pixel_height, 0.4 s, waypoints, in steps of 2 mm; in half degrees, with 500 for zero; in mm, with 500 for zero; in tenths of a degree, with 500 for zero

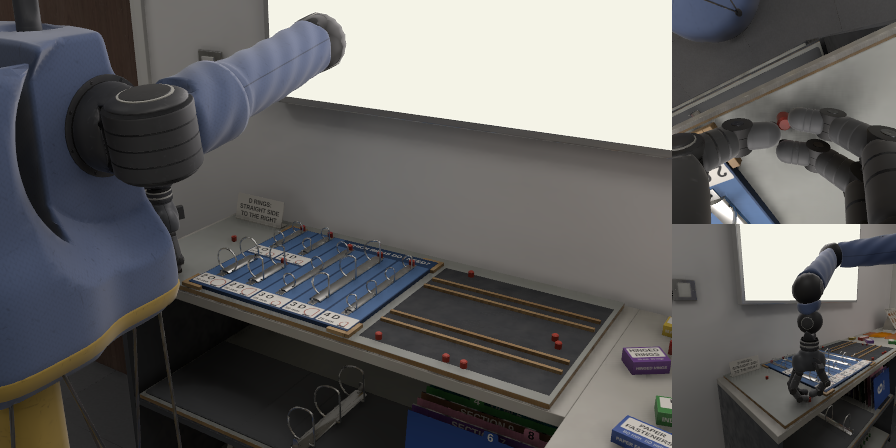R -401 795 1746, 6 100 3, -46 0 89, 1, tips 0 -15 158, 15 13 162, -15 4 157. Base. Camera 1599, 0 36 93, 100 1 0

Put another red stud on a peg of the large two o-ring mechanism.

R179255417500500500499t500508496i500488494m500500500 B500500500
